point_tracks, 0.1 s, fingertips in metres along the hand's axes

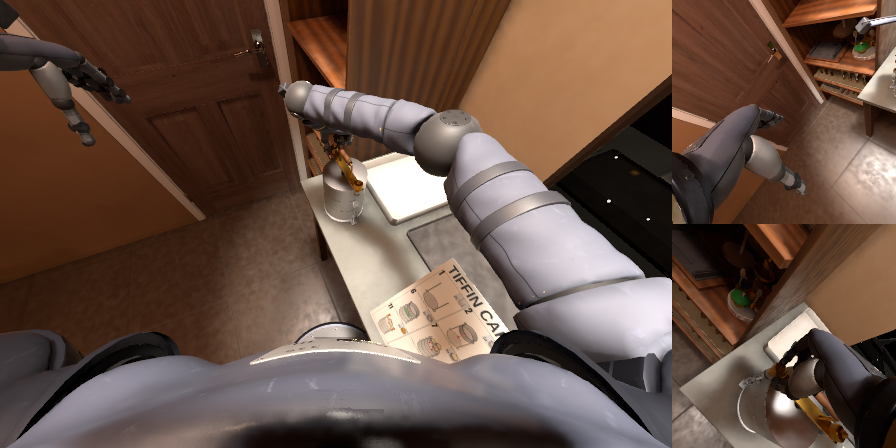R -4 -233 688, 0 51 86, 75 -57 34, 11, tips 16 28 125, 15 63 126, 6 45 69, -10 42 62, -22 41 55. L -403 -188 391, 0 51 86, 1 86 -51, 96, tips 15 12 123, 21 -106 124, 4 -106 125, -13 -107 122, -28 -104 102. Base. Camera 1484, 0 -51 -86
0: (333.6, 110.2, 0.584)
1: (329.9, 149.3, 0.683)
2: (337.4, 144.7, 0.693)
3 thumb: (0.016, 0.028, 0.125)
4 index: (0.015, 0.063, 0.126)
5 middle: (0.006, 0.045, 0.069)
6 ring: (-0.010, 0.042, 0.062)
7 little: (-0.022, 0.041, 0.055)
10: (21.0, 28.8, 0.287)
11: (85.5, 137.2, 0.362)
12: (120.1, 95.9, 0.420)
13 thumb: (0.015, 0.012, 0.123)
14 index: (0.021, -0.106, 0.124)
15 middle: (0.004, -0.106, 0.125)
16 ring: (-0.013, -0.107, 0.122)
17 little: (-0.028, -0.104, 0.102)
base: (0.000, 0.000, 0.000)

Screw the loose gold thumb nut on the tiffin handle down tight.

0: (333.6, 110.1, 0.584)
1: (329.5, 149.3, 0.682)
2: (337.6, 144.5, 0.693)
3 thumb: (0.018, 0.025, 0.124)
4 index: (0.014, 0.067, 0.126)
7 little: (-0.022, 0.041, 0.056)
10: (20.9, 28.8, 0.287)
11: (85.5, 137.2, 0.362)
12: (120.0, 95.9, 0.420)
